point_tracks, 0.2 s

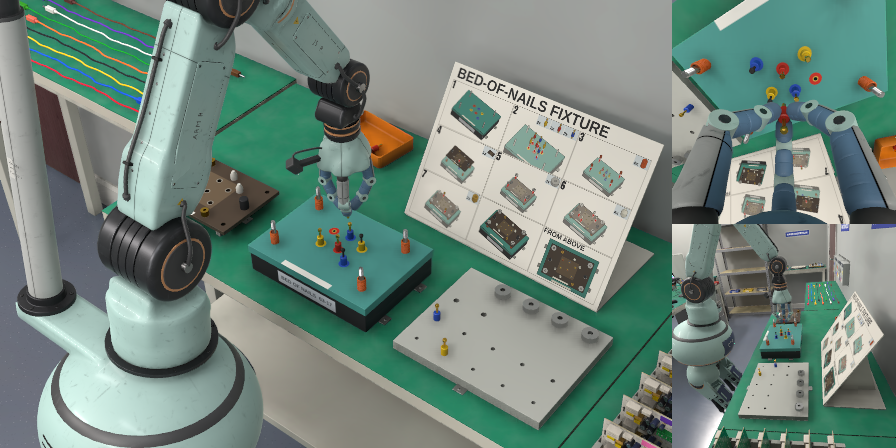R 20 -33 1808, 6 77 63, 10 -64 76, 7, tips 0 -12 145, 10 6 146, -10 6 146. Base. Camera 2081, -5 -77 -64
0: (342.5, 146.5, 1.732)
1: (345.8, 208.7, 1.798)
2: (347.2, 198.8, 1.818)
3: (0.000, -0.012, 0.145)
4: (0.010, 0.006, 0.146)
5: (-0.010, 0.006, 0.146)
base: (0.000, 0.000, 0.000)

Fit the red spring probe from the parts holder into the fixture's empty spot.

0: (329.5, 142.6, 1.766)
1: (332.8, 202.2, 1.835)
2: (334.3, 195.1, 1.851)
3: (0.000, -0.005, 0.142)
4: (0.000, 0.001, 0.141)
5: (0.000, 0.000, 0.141)
